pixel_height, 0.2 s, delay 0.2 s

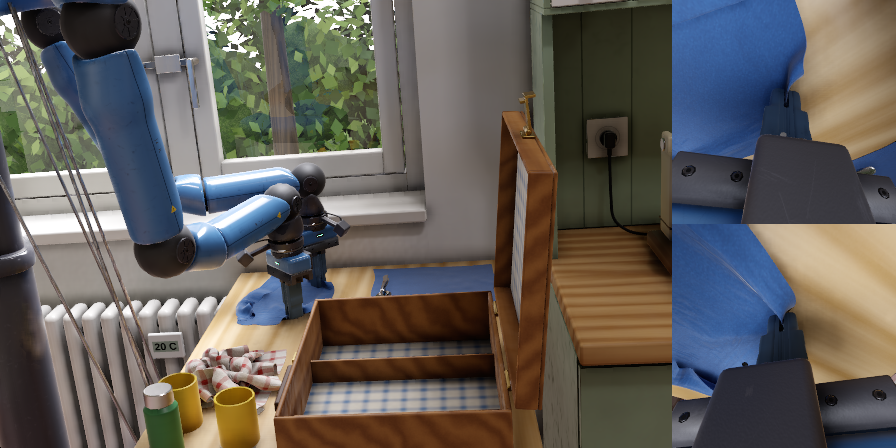R -145 644 1595, 0 100 0, 56 1 -83, 2. L -101 644 1757, 0 100 0, 80 0 60, 2. Base. Camera 659, -3 28 96, 100 10 0

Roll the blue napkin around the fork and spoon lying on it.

R285289061500498499501 L306261059500499500499
